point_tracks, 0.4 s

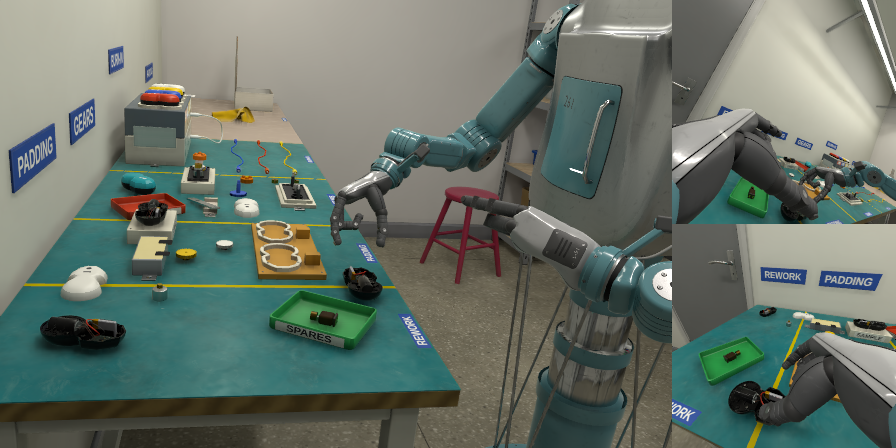R 40 26 1064, 2 94 -34, -99 -4 -17, 41, tips 15 8 125, 15 85 125, 6 44 74. L 221 -5 791, -27 -16 95, 86 42 31, 72, tips 15 12 123, 16 -105 124, 6 -44 74. Base. Camera 431, 9 -95 -31
0: (355.8, 175.9, 1.104)
1: (374.5, 238.4, 1.069)
2: (340.8, 237.1, 1.059)
3: (0.015, 0.008, 0.125)
4: (0.015, 0.085, 0.125)
5: (0.006, 0.044, 0.074)
10: (559.0, 236.2, 0.677)
11: (528.8, 233.8, 0.806)
12: (475.3, 204.7, 0.777)
13: (0.015, 0.012, 0.123)
14: (0.016, -0.105, 0.124)
15: (0.006, -0.044, 0.074)
base: (0.000, 0.000, 0.000)

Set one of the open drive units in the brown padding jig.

0: (357.0, 189.9, 1.086)
1: (377.4, 254.1, 1.054)
2: (343.3, 253.5, 1.042)
10: (559.1, 236.3, 0.677)
11: (528.9, 233.8, 0.806)
12: (475.5, 204.8, 0.777)
14: (0.016, -0.106, 0.124)
